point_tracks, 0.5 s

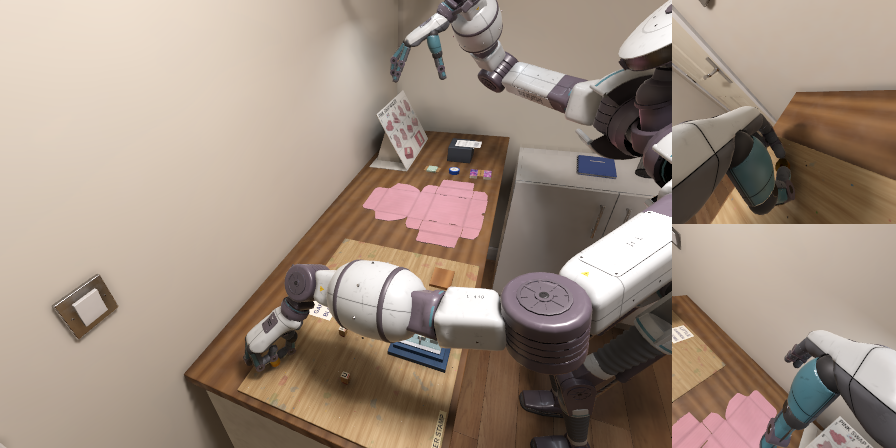R 260 -467 1136, 8 83 56, -98 -3 19, 119, tips 21 -14 152, 30 130 154, 6 130 155. L -153 337 887, 8 83 56, 88 -32 35, 7, tips 24 -36 134, 27 -74 136, 9 -54 87. Base. Camera 1644, -8 -83 -56
0: (419.9, 31.3, 1.069)
1: (440.8, 73.3, 1.123)
2: (395.4, 75.2, 1.149)
3: (0.021, -0.014, 0.152)
4: (0.030, 0.130, 0.154)
5: (0.006, 0.130, 0.155)
10: (263.6, 327.9, 0.820)
11: (277.9, 358.0, 0.892)
12: (267.5, 362.9, 0.883)
13: (0.024, -0.036, 0.134)
14: (0.027, -0.074, 0.136)
15: (0.009, -0.054, 0.087)
base: (0.000, 0.000, 0.000)

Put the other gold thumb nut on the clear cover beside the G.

0: (420.0, 31.2, 1.069)
1: (440.9, 73.2, 1.123)
2: (395.5, 75.1, 1.149)
10: (279.1, 303.8, 0.780)
11: (291.7, 338.3, 0.850)
12: (283.5, 341.2, 0.845)
13: (0.024, -0.043, 0.131)
14: (0.028, -0.067, 0.133)
15: (0.009, -0.054, 0.081)
